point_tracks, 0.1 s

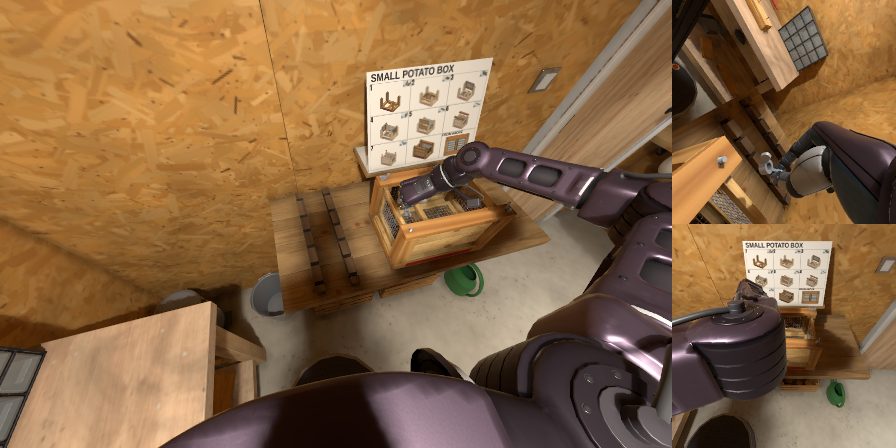R 188 -48 614, -5 28 96, -96 23 -12, 0, tips 12 33 104, 14 44 105, 5 38 53, -8 35 47, -18 35 43. Base. Head -11 54. Camera 752, 0 -58 -81
0: (422.5, 186.8, 0.499)
1: (407.1, 204.8, 0.615)
2: (400.3, 206.5, 0.613)
3: (0.012, 0.033, 0.104)
4: (0.014, 0.044, 0.105)
5: (0.005, 0.038, 0.053)
6: (-0.008, 0.035, 0.047)
7: (-0.018, 0.035, 0.043)
base: (0.000, 0.000, 0.000)
head: (-0.199, 0.950)

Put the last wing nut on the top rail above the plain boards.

0: (434.7, 196.6, 0.490)
1: (413.1, 212.3, 0.607)
2: (407.0, 214.9, 0.602)
3: (0.014, 0.045, 0.100)
4: (0.016, 0.032, 0.101)
6: (-0.009, 0.035, 0.047)
7: (-0.018, 0.034, 0.043)
